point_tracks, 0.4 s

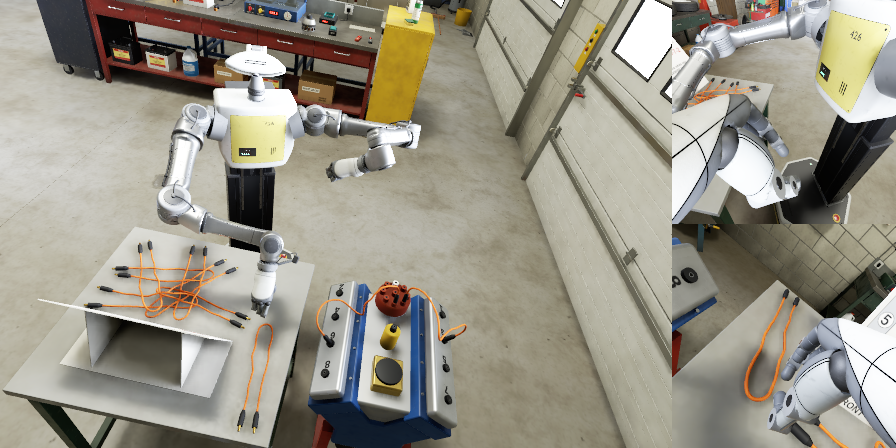R -235 287 1317, -15 73 66, -13 65 -75, 7, tips 17 34 121, 18 66 123, 7 47 79, -11 44 70. L -1 -194 1506, -26 17 95, 95 -12 28, 15, tips 15 -29 134, 16 -73 135, 7 -46 80, -11 -44 71. Base. Camera 1200, 14 -73 -66
0: (266.0, 286.3, 1.238)
1: (266.0, 305.5, 1.327)
2: (263.9, 312.0, 1.308)
3: (0.017, 0.034, 0.121)
4: (0.018, 0.066, 0.123)
5: (0.007, 0.047, 0.079)
6: (-0.011, 0.044, 0.070)
10: (343.5, 162.5, 1.392)
11: (338.9, 172.0, 1.511)
12: (330.3, 172.7, 1.501)
13: (0.015, -0.029, 0.134)
14: (0.016, -0.073, 0.135)
15: (0.007, -0.046, 0.080)
16: (-0.011, -0.044, 0.071)
base: (0.000, 0.000, 0.000)

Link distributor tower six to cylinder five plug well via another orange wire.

0: (266.5, 288.8, 1.244)
1: (266.6, 307.3, 1.335)
2: (264.3, 314.7, 1.312)
3: (0.016, 0.032, 0.122)
4: (0.017, 0.070, 0.124)
5: (0.007, 0.047, 0.081)
6: (-0.011, 0.044, 0.071)
10: (343.6, 162.6, 1.392)
11: (339.1, 172.0, 1.511)
12: (330.4, 172.8, 1.501)
15: (0.007, -0.047, 0.080)
